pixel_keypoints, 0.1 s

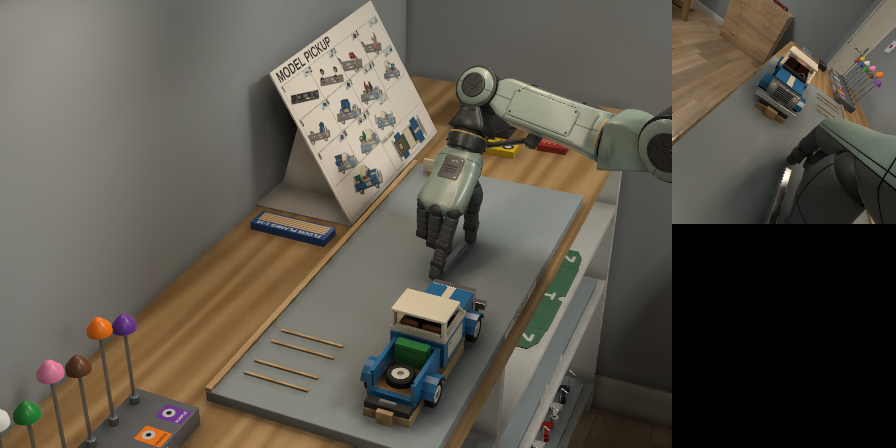R 190 44 1726, 1 87 50, -53 43 -73, 75, tips 20 -7 148, 19 120 150, 8 52 90, -13 48 79. Camera 937, -2 -87 -50

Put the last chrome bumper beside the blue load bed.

R618442500627521498603557502t500505500i500496500r500500500
